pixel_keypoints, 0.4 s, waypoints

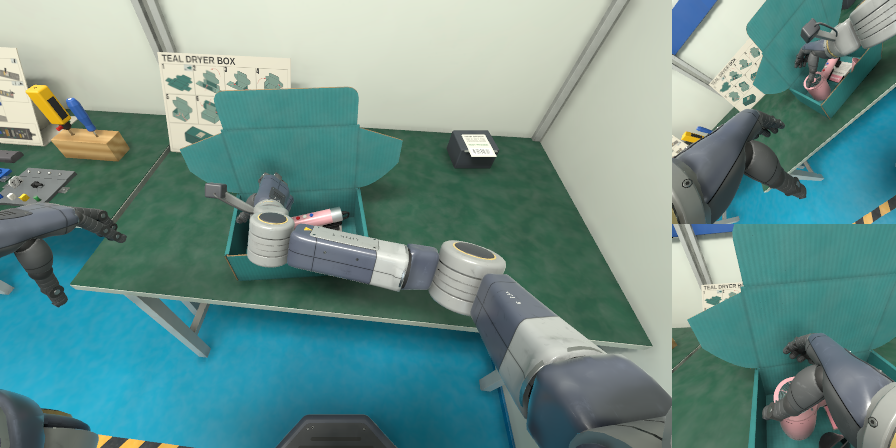R -183 -53 656, -57 13 81, 39 -83 40, 88, tips 15 -5 124, 21 98 125, 4 98 125, -13 99 122, -28 98 105. L -362 59 433, 0 63 78, -26 75 -61, 95, tips 15 8 124, 21 -102 126, 4 -102 126, -13 -101 121, -28 -101 104. Base. Head 0 50. Camera 634, 0 -64 -77

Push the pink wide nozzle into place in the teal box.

R440444501404495499430434503t500500500i500500500m500500500r500500500l501501500 L188476500223608503280514497t500500500i500500500m500500500r500500500l500500500 B499502502 E499500
